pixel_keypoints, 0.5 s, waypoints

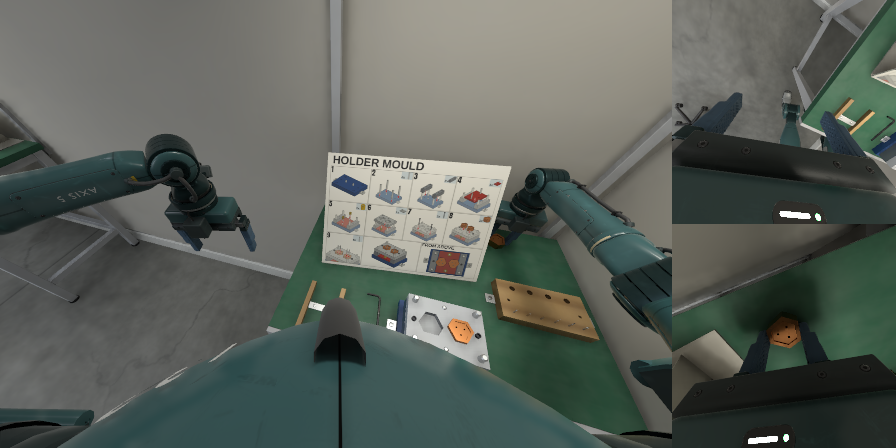R 487 42 673, 0 67 74, 93 28 -25, 42. L -243 45 489, 0 67 74, 100 1 -1, 110. Base. Camera 553, 0 -67 -74

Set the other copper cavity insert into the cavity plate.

R684477500650515499669523502 L364469500 B500500500
